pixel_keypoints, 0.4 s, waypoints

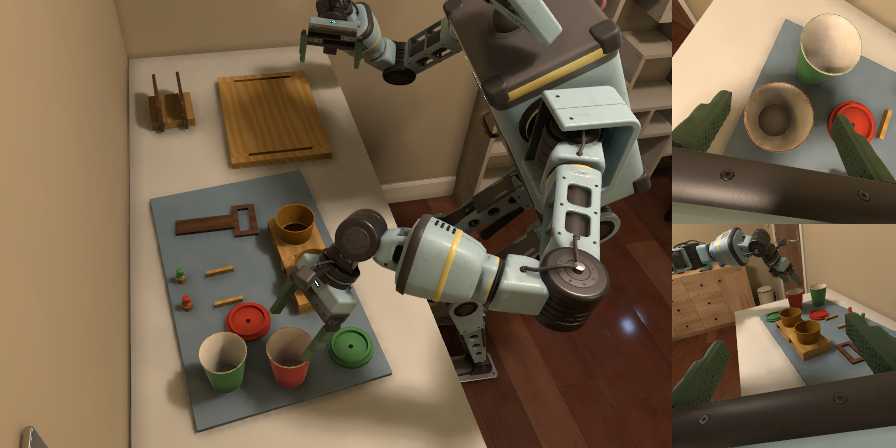R -13 -368 1354, -5 77 -63, -99 -11 -6, 110. L -71 175 1005, -53 76 37, -52 -64 56, 95. Base. Camera 1006, 5 -68 -73

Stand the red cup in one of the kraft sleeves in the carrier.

R496207500 L490604531439644527470716532 B500500500
